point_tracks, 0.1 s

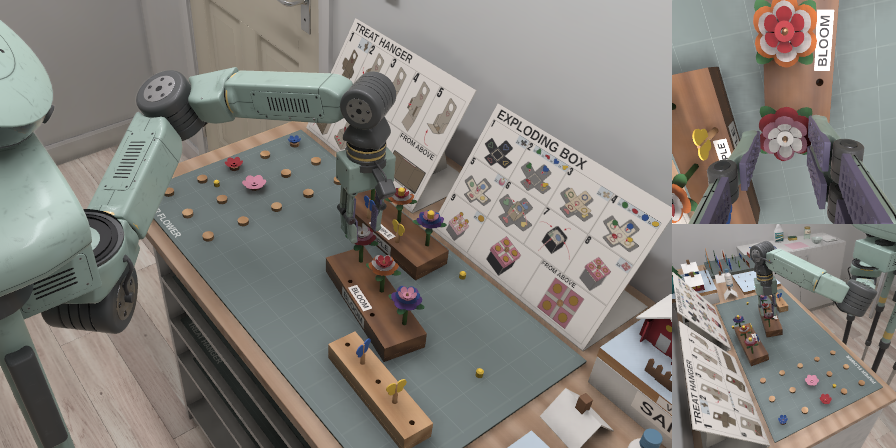R 46 0 1277, -1 76 65, -91 26 -32, 38. Base. Camera 955, 1 -76 -65
0: (364.4, 166.6, 1.200)
1: (376.8, 218.6, 1.287)
2: (346.5, 227.3, 1.268)
base: (0.000, 0.000, 0.000)

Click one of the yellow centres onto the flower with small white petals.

0: (364.4, 166.4, 1.199)
1: (376.8, 218.4, 1.286)
2: (346.5, 227.1, 1.268)
base: (0.000, 0.000, 0.001)
